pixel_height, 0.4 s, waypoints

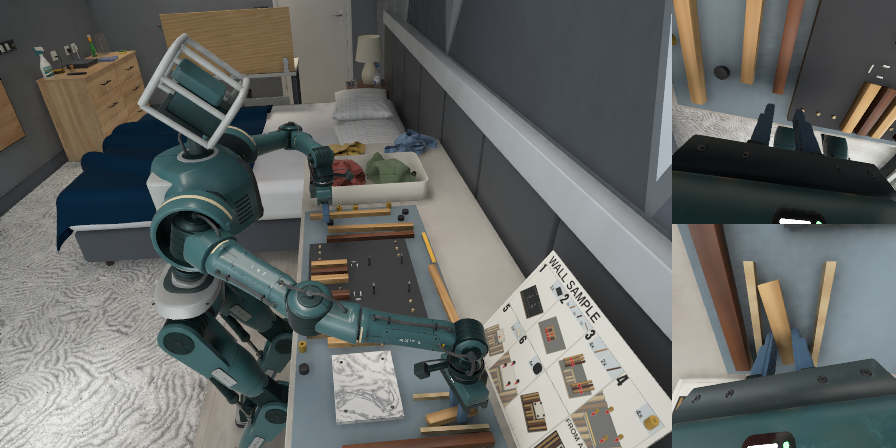R 214 827 572, 0 100 0, -26 0 97, 21. L -70 735 1235, 0 100 0, 3 0 -100, 27. Base. Camera 858, -3 53 85, 100 5 0

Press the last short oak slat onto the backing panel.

R456400053500501500479 L325215122500500500500 B500500500
